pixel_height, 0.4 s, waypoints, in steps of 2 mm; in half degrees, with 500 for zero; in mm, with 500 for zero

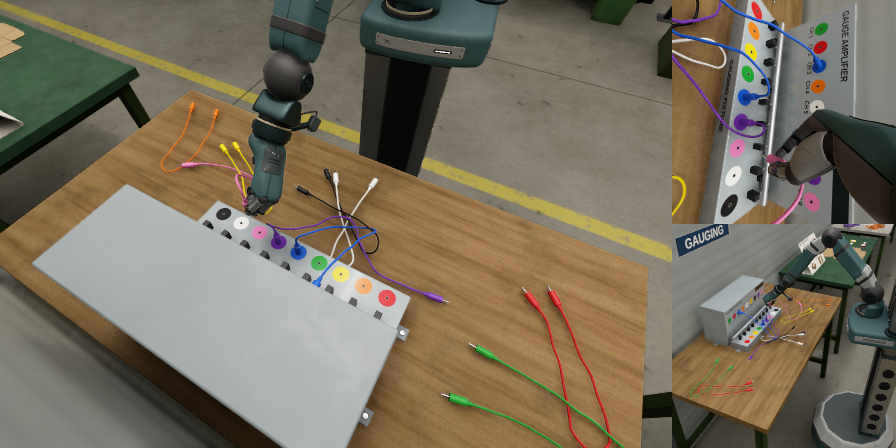R -166 484 364, -58 82 2, 16 14 -98, 3, tips 16 34 125, 16 58 126, 7 45 65. Camera 1447, -1 83 55, 100 1 0

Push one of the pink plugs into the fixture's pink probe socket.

R255217460507486507497t501506499i501493498m500500500
